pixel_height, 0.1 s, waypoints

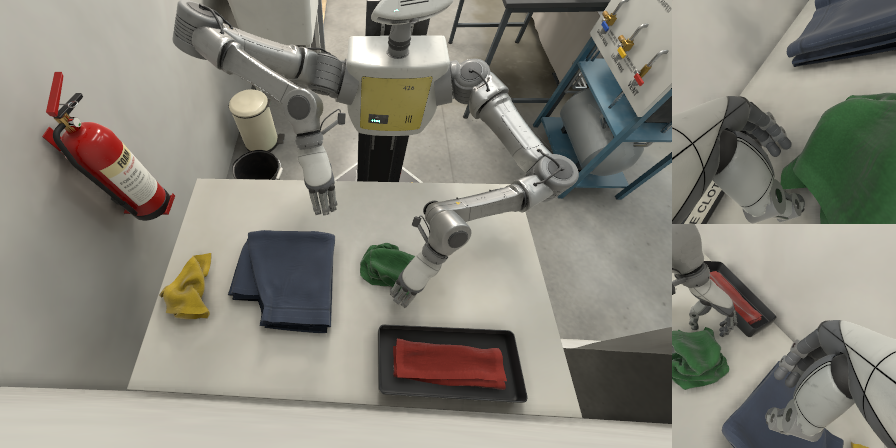R -52 676 446, 2 100 -9, 21 -9 -97, 34, tips 14 25 134, 25 76 136, 6 76 135, -11 77 132. L 161 888 282, -2 100 -2, 66 3 75, 54, tips 13 -16 134, 25 -86 135, 7 -86 136, -12 -87 131. Base. Camera 919, -4 87 49, 100 4 0

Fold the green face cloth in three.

R325199244500501500499t500500500i500500500m500501500 L402287019500500500501t499500500i500500500m500500500r500500500 B500500500
